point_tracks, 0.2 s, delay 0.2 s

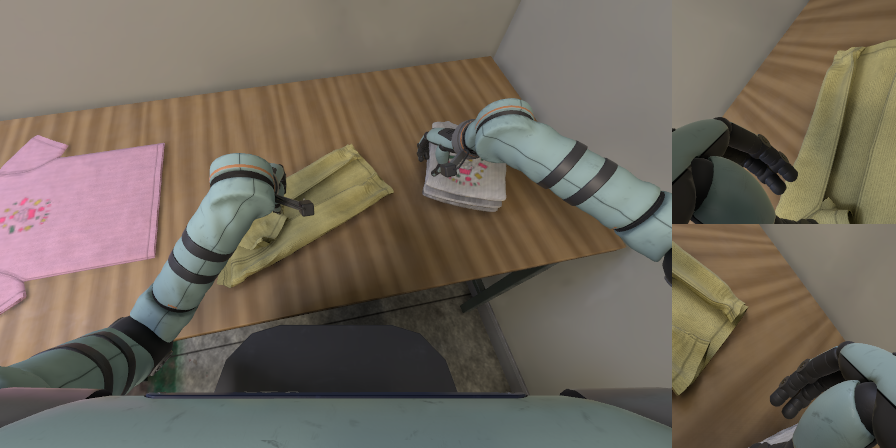R 197 -127 639, 0 47 88, -39 -81 43, 31, tips 12 18 104, 18 61 105, 3 61 105. L -108 -47 579, 0 47 88, 3 88 -47, 31, tips 12 -18 104, 18 -61 105, 4 -61 105. Base. Head 0 58. Camera 610, 0 -47 -88
0: (446.8, 119.1, 0.533)
1: (434.5, 171.8, 0.628)
2: (421.9, 154.4, 0.650)
3: (0.012, 0.018, 0.104)
4: (0.018, 0.061, 0.105)
5: (0.003, 0.061, 0.105)
10: (266.5, 156.9, 0.473)
11: (278.0, 210.0, 0.567)
12: (279.5, 187.6, 0.591)
13: (0.012, -0.018, 0.104)
14: (0.018, -0.061, 0.105)
15: (0.004, -0.061, 0.105)
base: (0.000, 0.000, 0.000)
head: (0.000, 1.011)

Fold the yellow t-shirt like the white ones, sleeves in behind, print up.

0: (440.5, 120.0, 0.534)
1: (431.0, 171.7, 0.630)
2: (414.7, 155.5, 0.651)
3: (0.012, 0.017, 0.104)
4: (0.018, 0.062, 0.105)
5: (0.003, 0.062, 0.105)
10: (276.5, 148.0, 0.487)
11: (285.1, 201.2, 0.581)
12: (288.9, 179.5, 0.605)
13: (0.012, -0.017, 0.104)
